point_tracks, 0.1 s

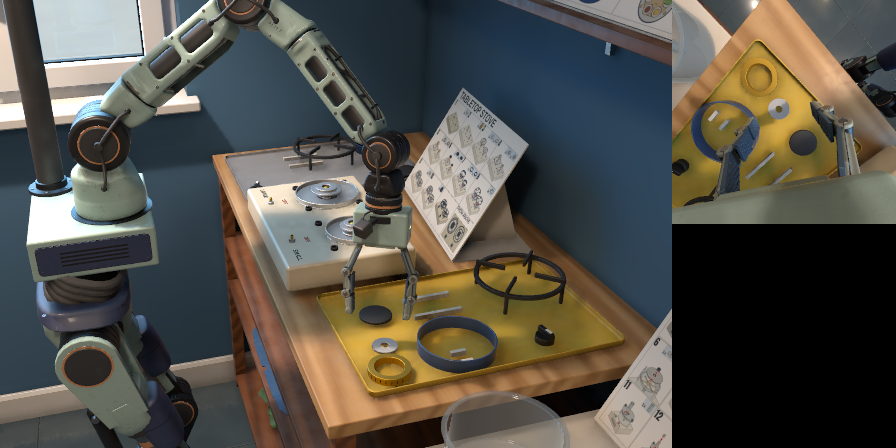R 76 146 1398, -3 96 29, -98 -9 20, 90. Base. Camera 1667, -1 -90 -44
0: (380.9, 241.2, 1.363)
1: (408.3, 308.3, 1.387)
2: (347.6, 301.4, 1.409)
base: (0.000, 0.000, 0.000)

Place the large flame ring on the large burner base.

0: (385.8, 261.8, 1.312)
1: (412.7, 331.7, 1.337)
2: (354.4, 316.8, 1.381)
